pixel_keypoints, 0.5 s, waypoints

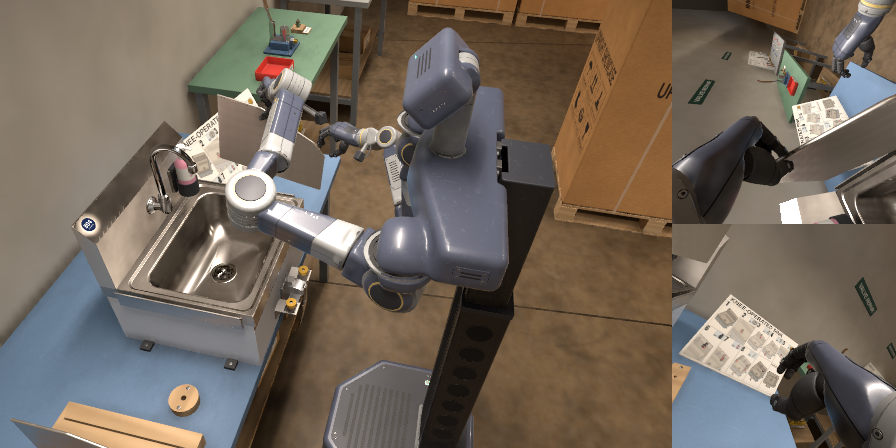R -28 -239 1595, -49 37 79, -68 -73 -8, 30, tips 15 24 124, 24 69 125, 7 69 125, -10 40 66, -21 39 59. L -186 -284 1302, -61 41 68, -20 75 -63, 0, tips 15 -40 124, 17 -50 125, 6 -45 63, -10 -43 56, -22 -42 51. Base. Camera 1927, 2 -72 -69

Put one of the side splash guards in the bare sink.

R509357500497397500484376500t500500500i500500500m500500500r500500499l499500500 L420308544397351542399344541t508461477i508535478m500500500r500500499l501501501 B500500500
